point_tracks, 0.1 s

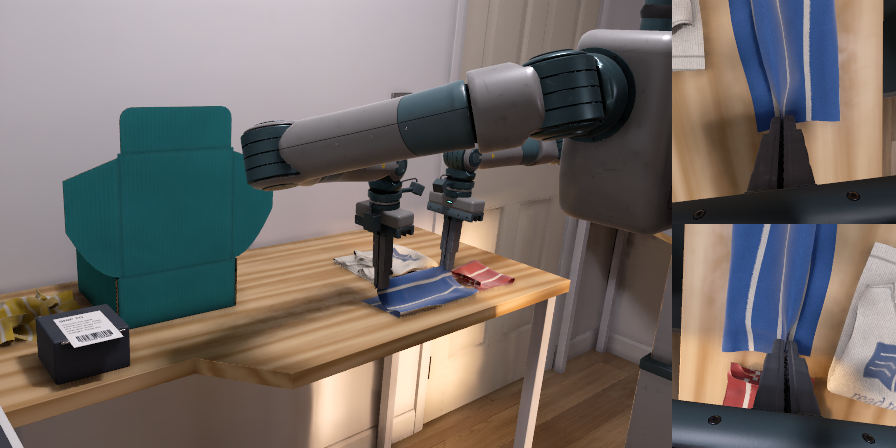R 260 94 1521, -10 97 24, -65 -24 72, 2. L 98 123 1384, -1 95 31, 65 24 -72, 2. Base. Camera 547, 6 -96 -27
0: (453.2, 213.4, 1.493)
1: (449.5, 264.4, 1.513)
2: (442.2, 261.6, 1.529)
10: (382.6, 227.1, 1.347)
11: (384.4, 282.0, 1.376)
12: (377.1, 278.8, 1.392)
base: (0.000, 0.000, 0.000)

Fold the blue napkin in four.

0: (448.1, 222.5, 1.508)
1: (444.5, 272.9, 1.528)
2: (436.9, 269.9, 1.545)
10: (377.4, 236.9, 1.363)
11: (379.5, 291.0, 1.392)
12: (371.8, 287.4, 1.410)
